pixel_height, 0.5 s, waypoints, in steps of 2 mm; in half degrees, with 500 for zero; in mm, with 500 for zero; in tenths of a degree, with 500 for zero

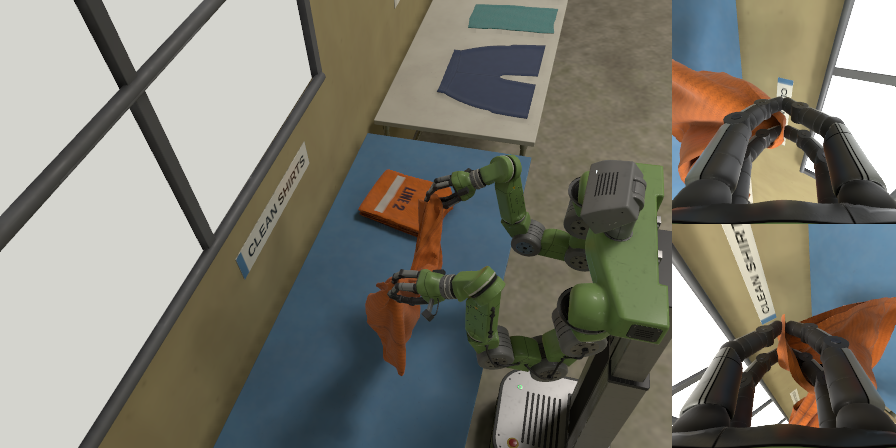R 124 1361 1233, -87 48 8, 43 83 -35, 0, tips 19 -7 147, 18 9 148, -18 8 148, -18 -8 148. L -12 1239 817, -82 46 35, -45 -89 10, 0, tips 18 3 146, 18 -6 148, -18 -6 145, -18 5 145. Base. Camera 2710, -10 76 64, 99 13 0

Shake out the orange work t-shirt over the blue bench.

R431177710532490504500t499536474i500451460m500452459r500548459 L392311702497500492500t500467475i500549458m500541467r500459466 B499500500
